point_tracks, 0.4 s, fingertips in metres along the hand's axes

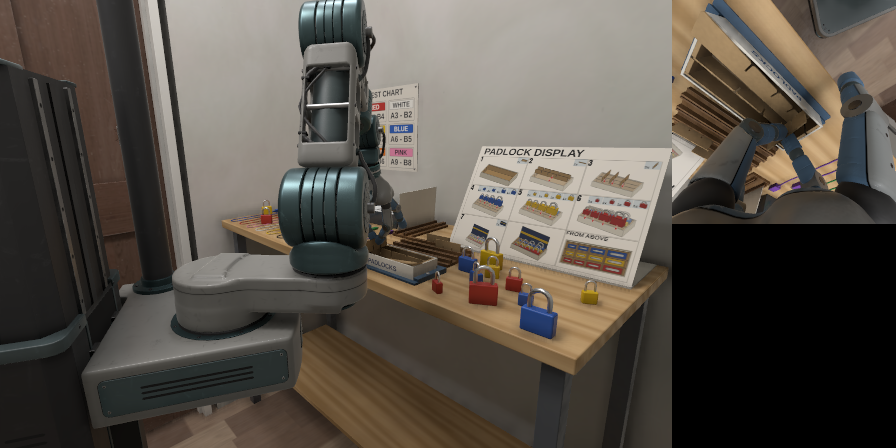R 100 34 944, 16 91 38, -64 -20 74, 0, tips 0 -7 156, 98 0 156, 0 7 156, -97 0 156. Base. Camera 1146, -4 -97 -24
0: (369.5, 191.0, 0.898)
1: (378.4, 237.6, 0.936)
2: (372.6, 235.8, 0.951)
3 thumb: (0.000, -0.007, 0.156)
4 index: (0.098, 0.000, 0.156)
5 middle: (0.000, 0.007, 0.156)
6 ring: (-0.097, 0.000, 0.156)
base: (0.000, 0.000, 0.000)

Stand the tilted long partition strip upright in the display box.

0: (372.6, 193.8, 0.905)
1: (379.2, 241.0, 0.939)
2: (373.3, 239.1, 0.954)
3 thumb: (0.000, 0.013, 0.142)
5 middle: (0.000, -0.024, 0.132)
